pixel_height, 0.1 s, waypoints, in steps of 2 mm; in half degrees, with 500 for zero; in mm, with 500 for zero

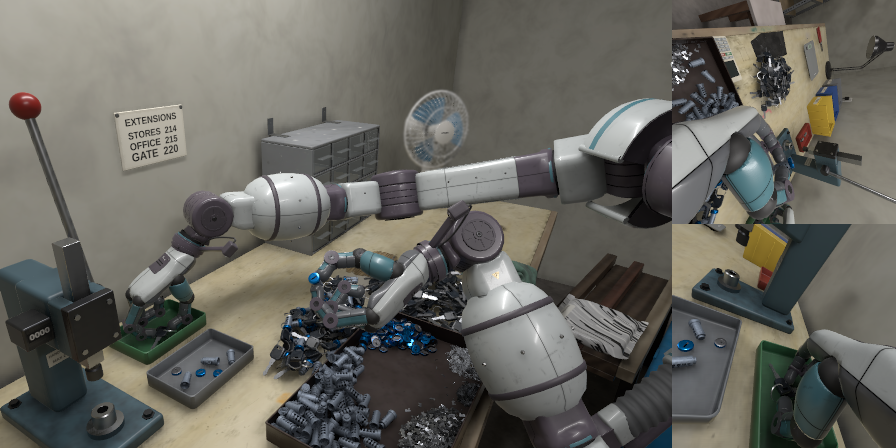R -328 536 734, -3 100 -2, -79 -3 -61, 10, tips 24 36 133, 26 78 135, 9 54 81. L -26 326 575, -98 -8 18, 19 -67 71, 0, tips 25 -45 133, 27 -72 135, 9 -56 78. Camera 1290, 1 38 93, 100 -3 0

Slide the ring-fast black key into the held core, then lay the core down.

R160329381501501500490t501502499i501494498m500501498 L312282482500500500500t501496499i501504498m500500500
